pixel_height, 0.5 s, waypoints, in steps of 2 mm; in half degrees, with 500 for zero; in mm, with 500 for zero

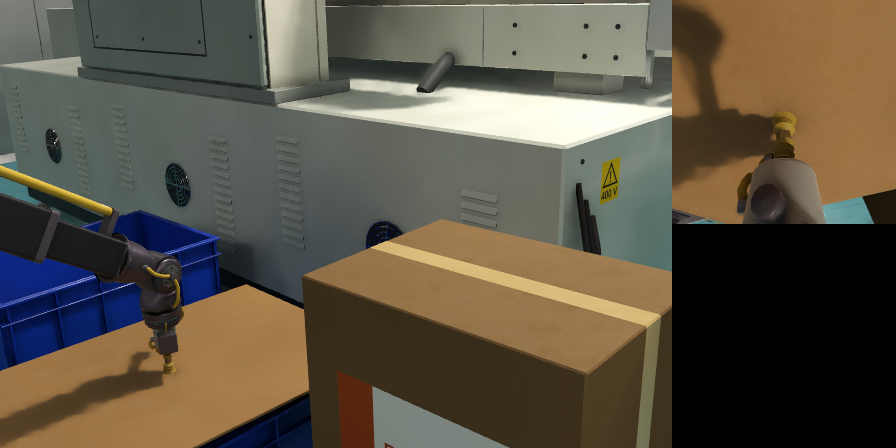R -334 665 1218, 0 100 0, 93 1 36, 0. Camera 988, -1 31 95, 100 5 0

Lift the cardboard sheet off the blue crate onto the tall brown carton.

R158267263
